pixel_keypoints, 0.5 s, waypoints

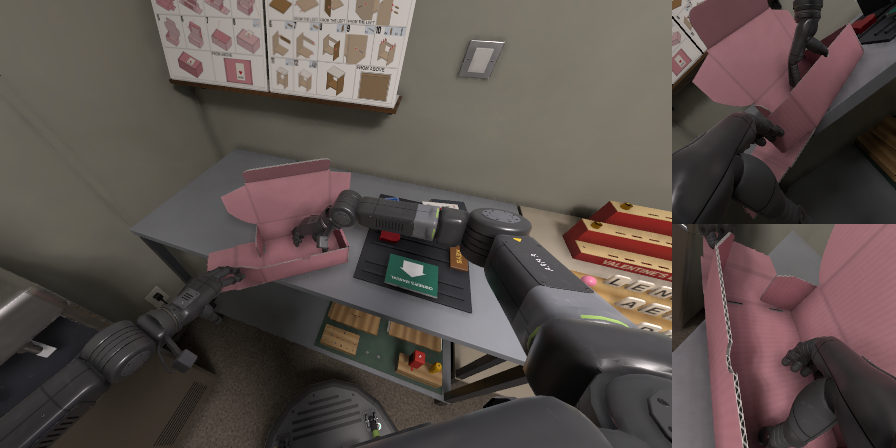R -79 73 706, -1 68 73, -92 -30 26, 79, tips 15 0 124, 21 94 126, 4 94 125, -13 95 122, -28 95 107. L -276 188 578, 15 34 93, -36 89 -27, 96, tips 15 12 123, 21 -104 125, 4 -106 125, -12 -106 121, -28 -104 102. Base. Head -12 44. Camera 1382, 1 -68 -73

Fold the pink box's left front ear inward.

R471497508487542508463529505t500501500i500499500m500500501r500500500l500500500 L389541587396599535425545566t500500500i500497500m500500500r500500500l501500501 B500500500
